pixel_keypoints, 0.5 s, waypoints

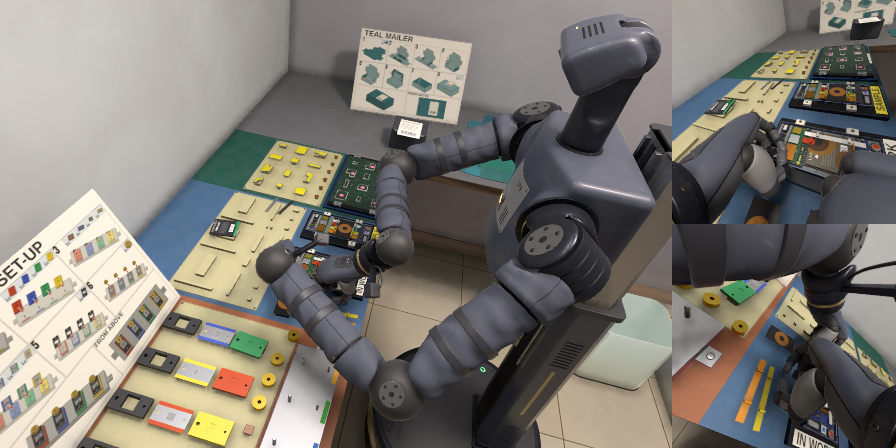R -16 170 994, -13 74 66, -96 -27 12, 1, tips 18 35 106, 18 59 108, 6 43 74, -10 40 66, -22 39 59. L -84 109 1069, 30 56 77, 40 67 -63, 0, tips 16 -41 104, 20 -50 106, 7 -44 66, -10 -42 59, -22 -40 54. Base. Camera 790, 10 -76 -65

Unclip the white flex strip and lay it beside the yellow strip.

R498503572494560567488558566t500500500i500500500m500500500r500500500l501501500 L444528500t501503501i500498501m500499495r500498496l500498496
